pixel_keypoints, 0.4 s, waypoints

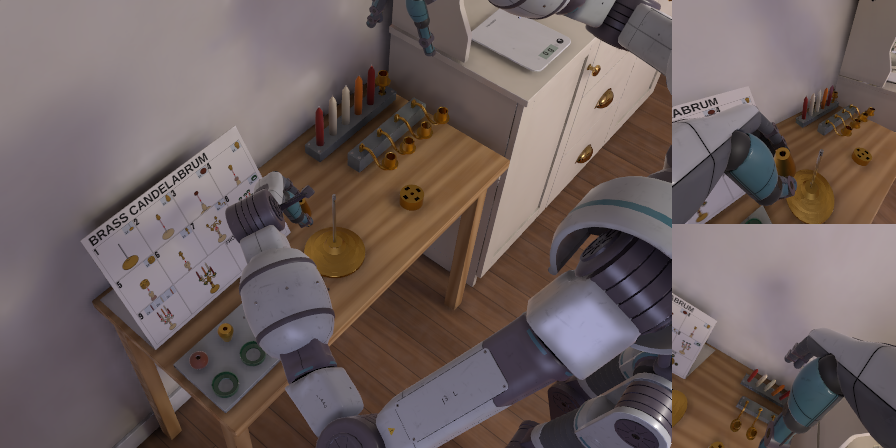R 131 -385 1575, 1 61 79, -75 -53 41, 119, tips 21 -14 152, 30 130 154, 6 130 155. L -74 -27 1616, 46 35 81, 44 71 -55, 33, tips 21 -32 153, 30 -85 154, 6 -86 154. Base. Camera 1485, -1 -61 -79

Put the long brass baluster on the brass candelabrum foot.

R567143500591236500537193500 L452408503486453505478435500t501490498i500506498m500504499 B500500500
